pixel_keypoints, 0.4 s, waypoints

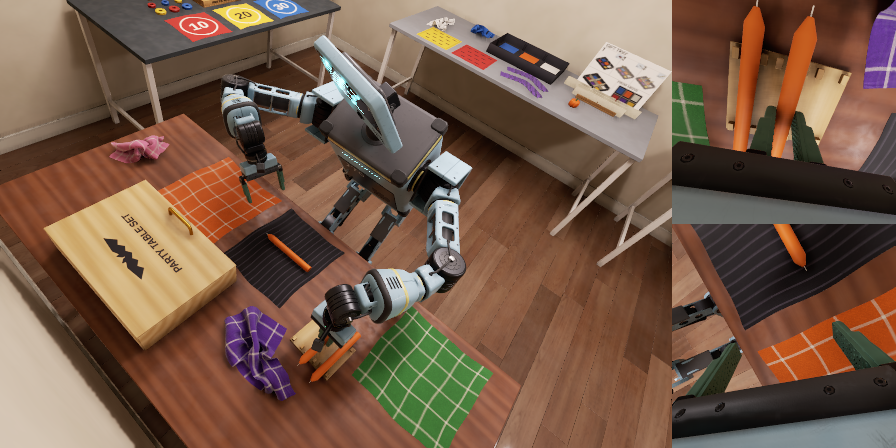R -235 -106 1214, 11 79 60, -84 39 -37, 110. L -27 312 987, -21 62 76, -71 -63 32, 20. Base. Camera 1005, 19 -62 -76

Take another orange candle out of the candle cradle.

R421404499447441500412462500 L496617498484639499491653499 B500500500
